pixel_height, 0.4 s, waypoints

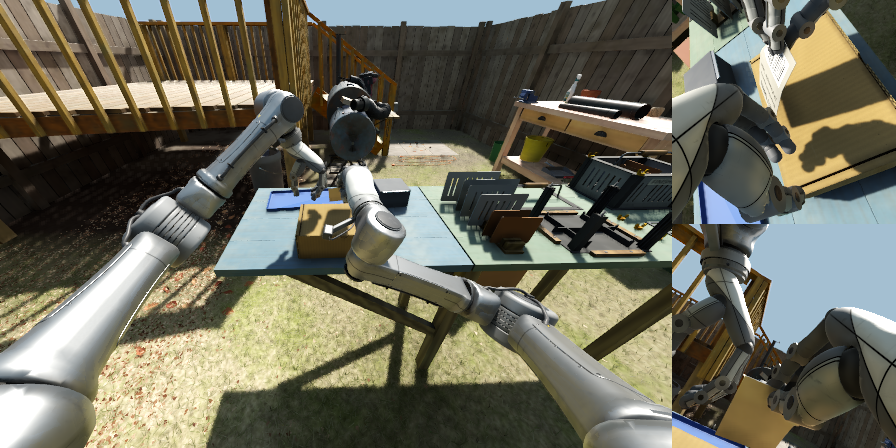R 20 268 536, -19 53 82, -2 -84 54, 0, tips 18 44 133, 25 55 135, 6 57 134, -11 52 130. L -90 314 589, -25 97 1, -95 -24 -20, 34, tips 15 -26 134, 25 -76 136, 6 -76 135, -11 -76 131. Base. Head 0 36. Camera 459, 0 59 81, 100 0 0

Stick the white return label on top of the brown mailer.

R343192172498504506500t495511496i498492497m500494498 L304192145t500500500i500500500m500500501r500500500 B500500500 E500500
